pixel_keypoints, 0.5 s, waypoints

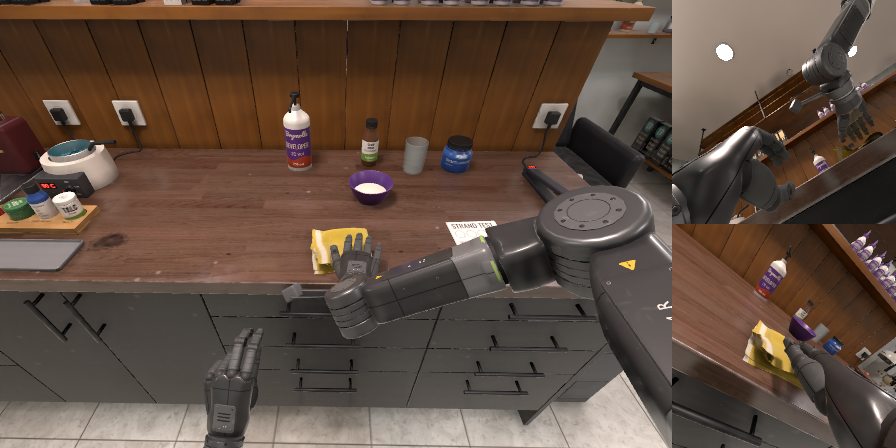R 32 126 697, 5 49 87, 11 -87 49, 30, tips 56 104 74, 27 144 97, 4 153 102, -17 144 98, -40 123 85. L -142 220 577, 12 -54 83, -2 84 54, 30, tips 11 -28 124, 21 -75 126, 4 -73 126, -10 -43 56, -22 -42 51. Base. Head 0 39. Camera 1445, 0 -77 -64

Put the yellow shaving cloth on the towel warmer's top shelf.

R511566523512609522514581517t500500501i500500500m500500500r500500500l500500501 L395782500422694502419664497t500500500i500500500m500500500r500500500l500500501 B500500500 E501499
